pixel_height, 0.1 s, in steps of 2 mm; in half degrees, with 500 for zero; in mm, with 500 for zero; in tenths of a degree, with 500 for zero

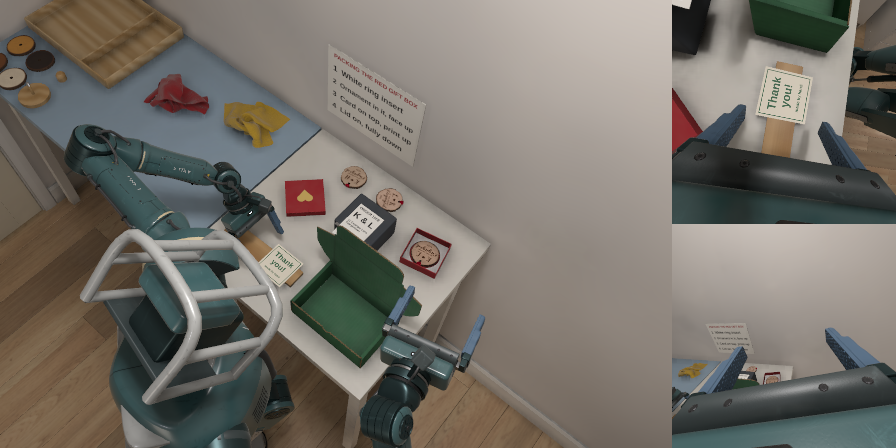R 193 926 406, 49 7 87, 87 -13 -48, 110. L -153 1349 763, 37 87 -34, -67 -1 -75, 102. Base. Camera 2215, 2 85 52, 100 -2 0

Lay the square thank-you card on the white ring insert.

R443308645 L268250424 B500500500
